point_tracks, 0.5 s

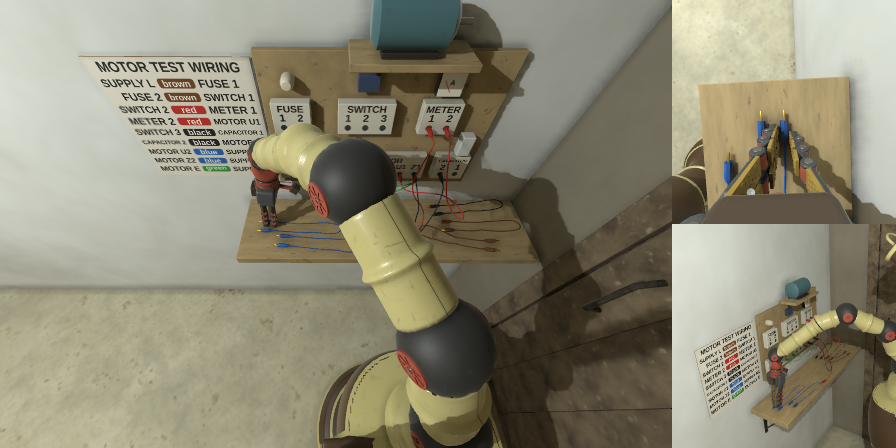R -220 -16 900, -14 59 80, 1 -81 59, 17. Base. Camera 742, 0 -59 -81
0: (267.7, 194.5, 0.805)
1: (269.1, 222.7, 0.889)
2: (270.8, 214.0, 0.911)
base: (0.000, 0.000, 0.000)

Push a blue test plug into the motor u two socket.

0: (268.1, 195.1, 0.808)
1: (269.8, 221.0, 0.898)
2: (270.7, 216.2, 0.910)
